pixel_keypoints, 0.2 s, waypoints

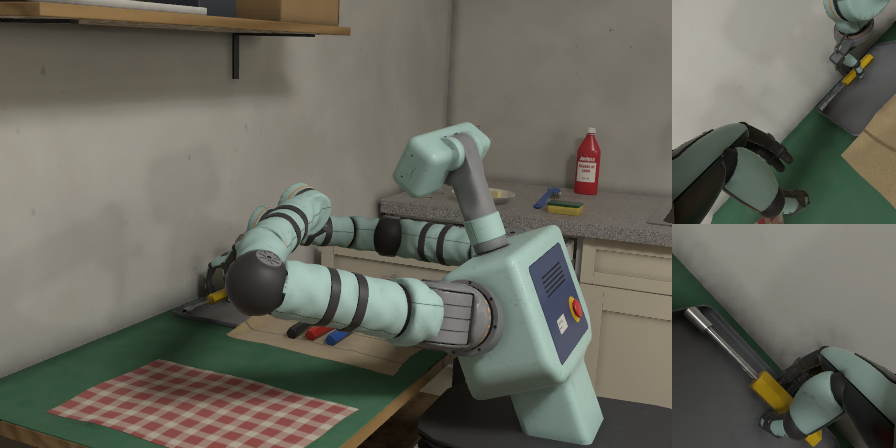R -252 155 1854, -11 96 25, -88 -21 42, 30, tips 12 19 105, 18 61 106, 4 62 105. L -165 110 1546, -18 94 28, 87 29 -40, 31, tips 12 -17 105, 18 -61 105, 3 -61 105. Base. Camera 1369, 3 -98 -20

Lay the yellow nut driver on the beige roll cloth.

R385527503395609499374604501t500498500i500500500 L418496500422596499396582501t500501500i500499500m500499500 B500500500
